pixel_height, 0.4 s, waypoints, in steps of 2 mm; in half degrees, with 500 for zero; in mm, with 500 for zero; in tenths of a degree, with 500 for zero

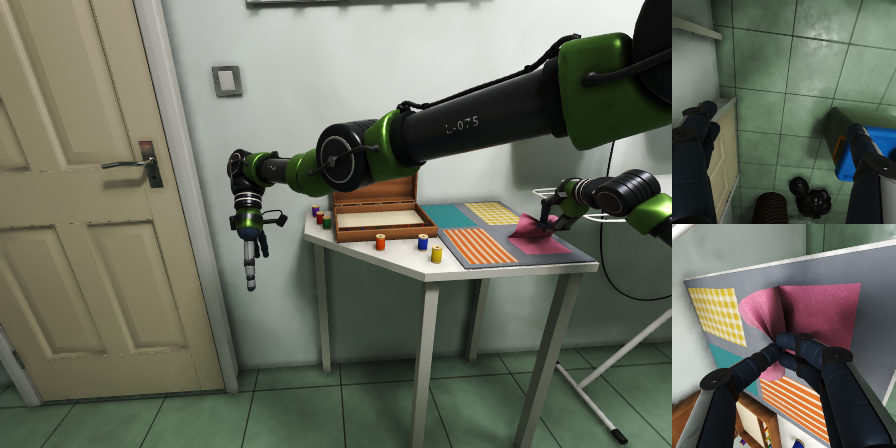R 551 350 785, -4 82 57, 6 57 -82, 0, tips 0 -10 144, 12 1 145, -12 1 145. L -205 382 661, 0 100 0, 7 0 -100, 126, tips 0 75 145, 12 -74 147, -12 -74 147. Base. Camera 1200, -1 39 92, 100 4 0

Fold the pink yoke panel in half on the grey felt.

R538214432469500498500t500526484i500480488m500481488 L256266409 B500500500
